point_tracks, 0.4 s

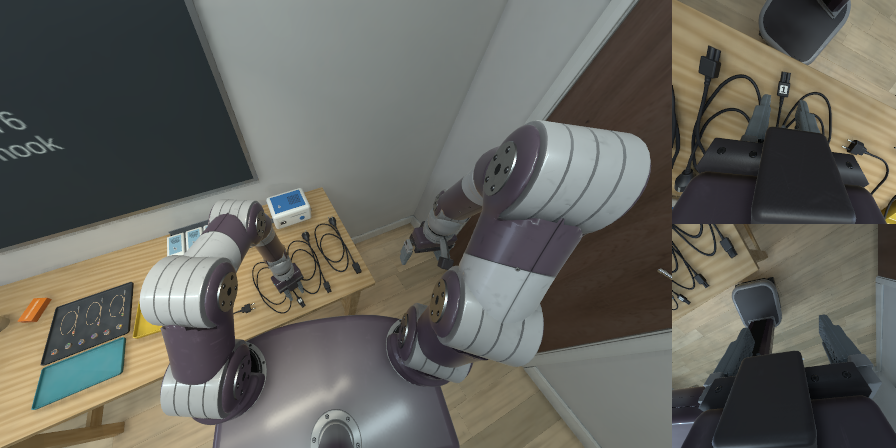R 245 94 662, 0 59 81, 99 -11 8, 94. L -152 256 858, 16 73 66, -80 49 -35, 37. Base. Camera 906, 0 -59 -81
0: (434.7, 232.6, 0.564)
1: (400.9, 258.0, 0.657)
2: (439.0, 253.3, 0.666)
10: (284.3, 272.8, 0.778)
11: (287.6, 296.2, 0.848)
12: (300.8, 287.1, 0.868)
base: (0.000, 0.000, 0.000)

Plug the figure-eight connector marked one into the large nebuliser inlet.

0: (434.8, 232.7, 0.564)
1: (401.0, 258.1, 0.657)
2: (439.1, 253.3, 0.666)
10: (287.8, 279.2, 0.806)
11: (291.6, 300.7, 0.877)
12: (302.7, 292.8, 0.894)
